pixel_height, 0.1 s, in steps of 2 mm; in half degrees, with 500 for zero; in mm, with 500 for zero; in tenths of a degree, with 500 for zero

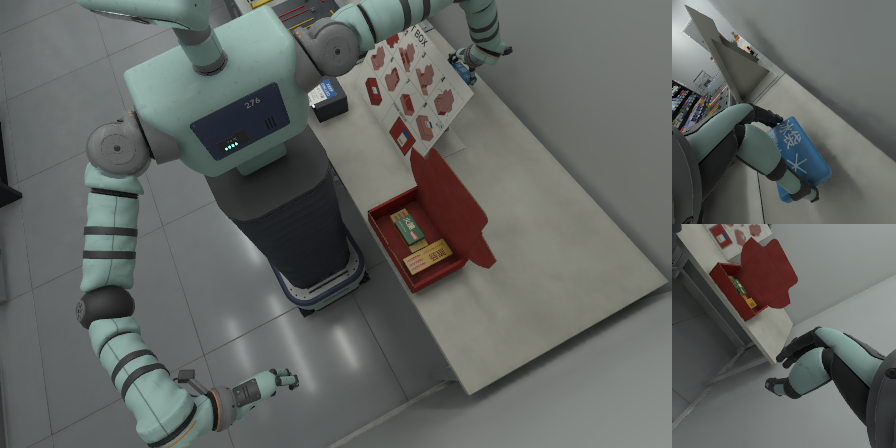R -185 728 -18, 23 97 -7, 86 -17 47, 26, tips 13 20 104, 17 59 106, 3 59 105. L 312 951 925, 6 100 3, 45 0 -89, 81, tips 13 16 100, 18 -92 103, 3 -92 105. Base. Camera 1859, -10 92 39, 99 11 0

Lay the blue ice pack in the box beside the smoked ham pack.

R279386566500500500501t500500500i500500500m500500500 L470075462500501500499t499489503i499511504m501507501 B500500500
